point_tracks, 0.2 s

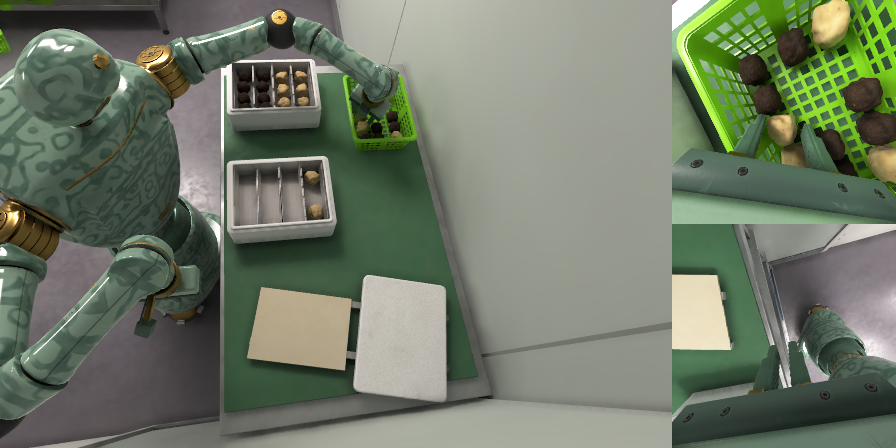R -315 148 742, -8 41 91, -99 8 -13, 14. L 83 -342 1129, -15 11 98, 81 58 6, 48. Base. Camera 921, 9 -41 -91
0: (162.1, 279.4, 0.633)
1: (191.3, 293.8, 0.744)
2: (174.2, 295.6, 0.740)
10: (371.1, 97.0, 1.011)
11: (370.1, 120.8, 1.131)
12: (352.8, 107.8, 1.127)
base: (0.000, 0.000, 0.000)

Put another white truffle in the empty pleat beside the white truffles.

10: (370.9, 96.8, 1.011)
11: (369.5, 120.3, 1.131)
12: (352.9, 107.9, 1.127)
